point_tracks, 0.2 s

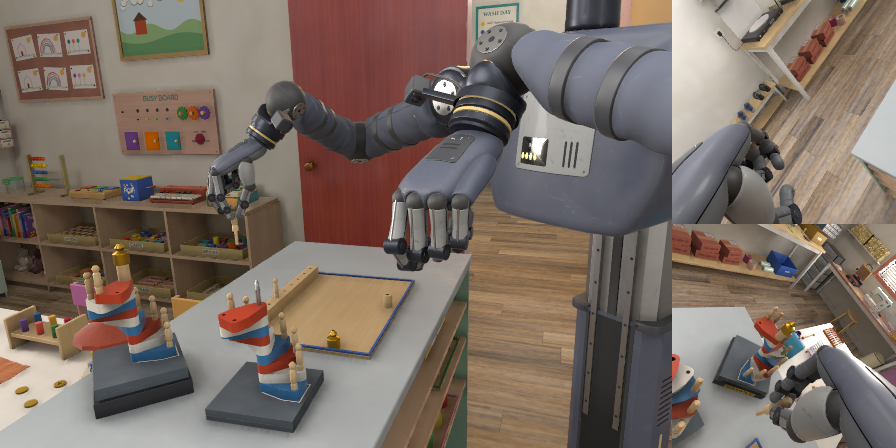R -187 -22 979, 1 96 27, -98 7 -18, 2, tips 15 38 124, 23 53 126, 6 56 125, -10 42 56, -22 42 51. L 93 45 526, 5 96 27, 74 -21 64, 9, tips 18 -30 106, 18 -64 107, 7 -44 74, -10 -40 66, -22 -39 59. Base. Camera 541, -5 -96 -26
0: (228.9, 145.4, 0.946)
1: (239.3, 210.5, 0.981)
2: (227.2, 211.2, 0.977)
3: (0.015, 0.038, 0.124)
4: (0.023, 0.053, 0.126)
5: (0.006, 0.056, 0.125)
6: (-0.010, 0.042, 0.056)
7: (-0.022, 0.042, 0.051)
10: (428.6, 147.2, 0.494)
11: (438.1, 264.9, 0.535)
12: (419.5, 272.8, 0.517)
13: (0.018, -0.030, 0.106)
14: (0.018, -0.064, 0.107)
15: (0.007, -0.044, 0.074)
16: (-0.010, -0.040, 0.066)
17: (-0.022, -0.039, 0.059)
base: (0.000, 0.000, 0.000)

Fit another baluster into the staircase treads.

0: (221.8, 146.7, 0.903)
1: (231.8, 215.1, 0.936)
2: (220.3, 216.1, 0.929)
3: (0.016, 0.048, 0.121)
4: (0.022, 0.047, 0.123)
5: (0.005, 0.051, 0.122)
6: (-0.011, 0.042, 0.056)
7: (-0.021, 0.041, 0.051)
10: (428.6, 147.2, 0.494)
11: (438.2, 264.8, 0.535)
12: (419.4, 272.9, 0.517)
13: (0.018, -0.029, 0.106)
17: (-0.021, -0.040, 0.059)
